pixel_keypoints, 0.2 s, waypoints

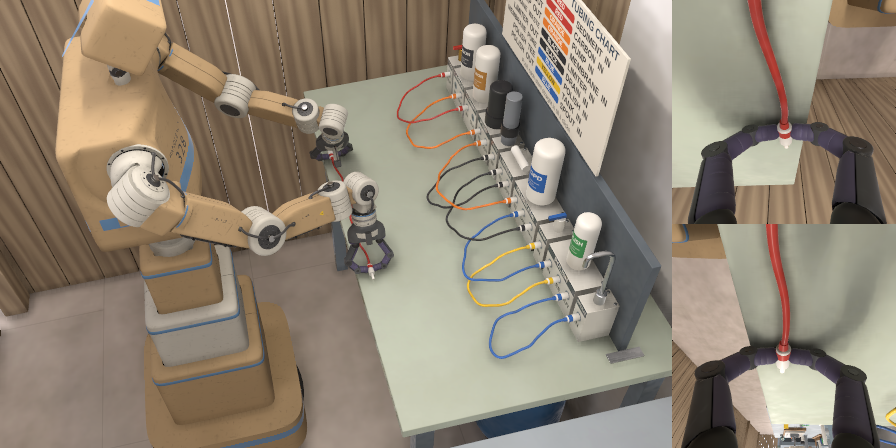R 88 121 1809, 13 87 47, 98 -19 8, 8, tips 0 -14 128, 0 11 129. L -13 -194 2100, -3 32 95, -97 21 -10, 9, tips 0 14 128, 0 -12 129. Base. Camera 1428, -7 -67 -74

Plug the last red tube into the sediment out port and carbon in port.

R527502493531565493538563493t500507497i500488494 L494366493491393494497391493t500490496i500514492 B500500500
